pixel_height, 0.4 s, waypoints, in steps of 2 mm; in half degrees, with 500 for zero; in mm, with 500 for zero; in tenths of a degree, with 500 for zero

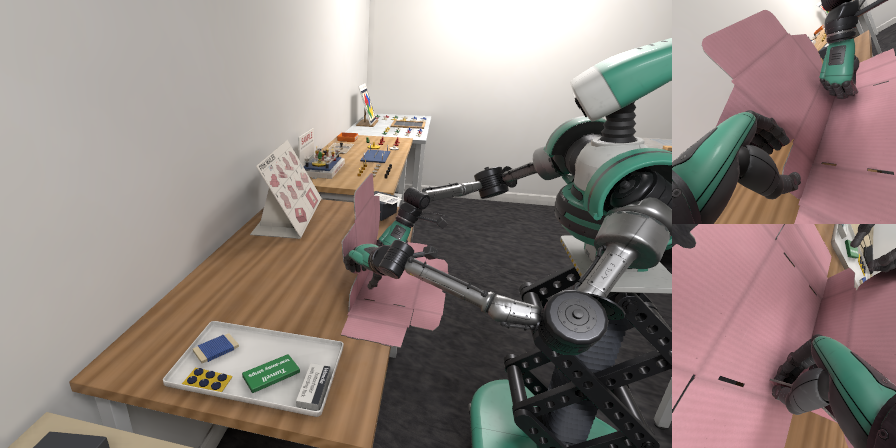R 180 641 1166, -14 92 36, -52 24 -82, 0, tips 15 35 124, 21 47 122, 5 46 123, -12 46 120, -27 48 109. L 84 550 927, -13 92 37, 33 39 -86, 42, tips 15 -18 125, 21 -75 125, 4 -75 125, -12 -75 121, -27 -77 109. Base. Camera 1437, 0 40 92, 100 -1 0

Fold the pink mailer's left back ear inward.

R390266387501500497500t504532485i499491496m499496498r500500500l501499500 L355301423500500500501t500500500i499501500m500499500r500499500l499499500 B500500500
